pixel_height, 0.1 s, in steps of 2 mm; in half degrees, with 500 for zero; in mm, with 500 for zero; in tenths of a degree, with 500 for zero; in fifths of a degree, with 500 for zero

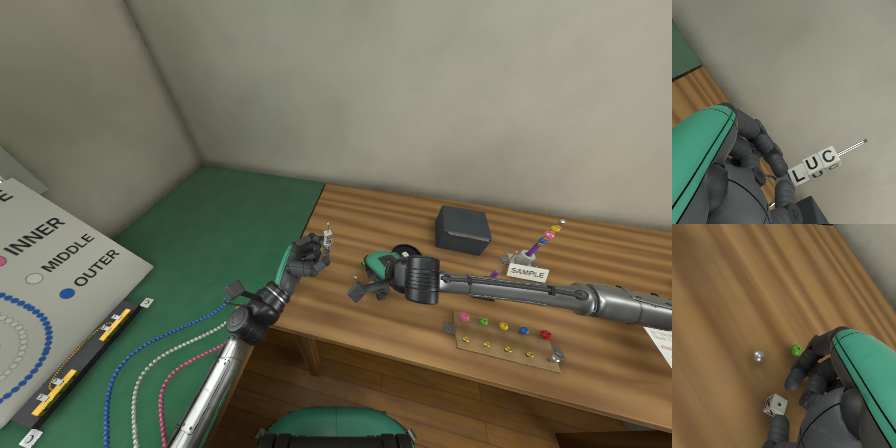R 94 509 280, 0 100 1, -26 -1 96, 12, tips 17 28 106, 17 67 107, 6 43 74, -10 40 66, -21 39 60. L -12 389 304, 95 -19 25, 26 -1 -97, 0, tips 17 -37 106, 19 -56 108, 7 -44 67, -10 -42 60, -22 -41 54. Base. Head 0 38. Camera 1281, 0 72 69, 100 0 0

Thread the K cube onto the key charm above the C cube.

R372285379500496500495t500504500i500495500m500500500r500500500l500500500 Lt500497498i500503499m500500500r500500500l500500500 B500500500
